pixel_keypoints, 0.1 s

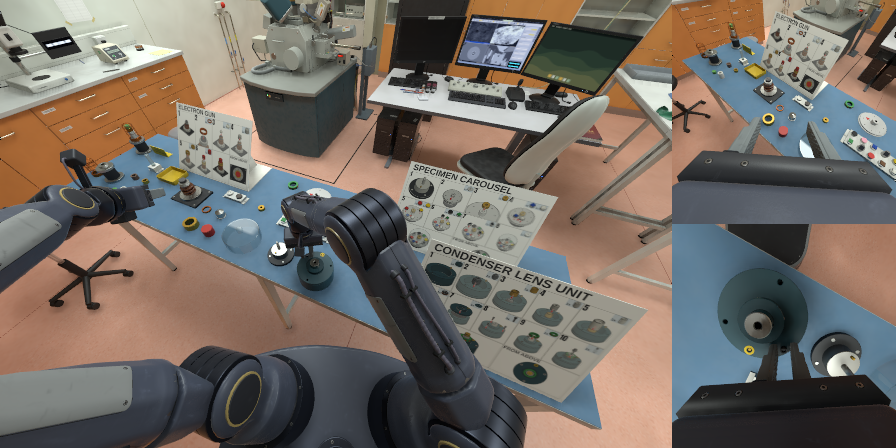R -97 99 773, 1 64 77, -99 10 -7, 17. L -473 -71 571, -20 -25 95, 97 -19 16, 66. Base. Camera 727, 0 -64 -77

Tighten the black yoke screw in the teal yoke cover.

R466510500475539506465546494 L273467500 B500500500
